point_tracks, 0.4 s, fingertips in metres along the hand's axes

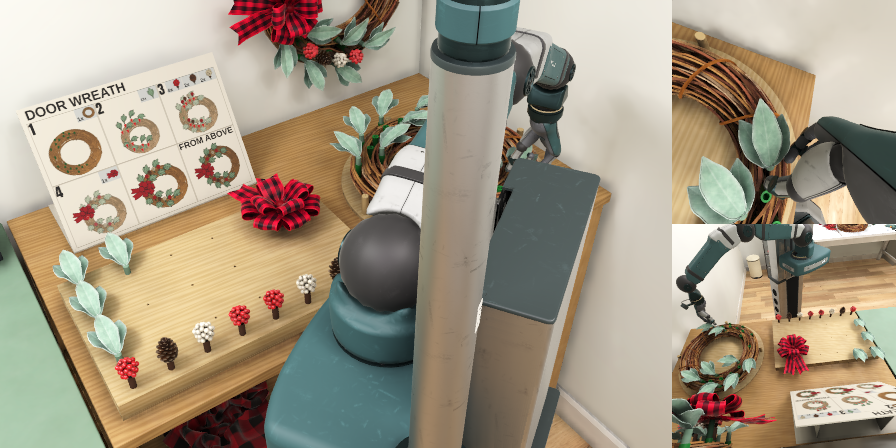R 365 -110 1475, -57 65 49, 82 41 41, 4, tips 19 38 125, 17 70 108, 6 43 75. Base. Camera 940, -3 -77 -64
0: (557.7, 126.2, 1.416)
1: (510.5, 166.0, 1.470)
2: (519.0, 171.2, 1.480)
3 thumb: (0.019, 0.038, 0.125)
4 index: (0.017, 0.070, 0.108)
5 middle: (0.006, 0.043, 0.075)
base: (0.000, 0.000, 0.000)

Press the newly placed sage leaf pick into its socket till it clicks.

0: (560.0, 130.8, 1.399)
1: (511.6, 161.2, 1.479)
2: (520.2, 168.7, 1.483)
3 thumb: (0.018, 0.038, 0.125)
5 middle: (0.006, 0.044, 0.074)
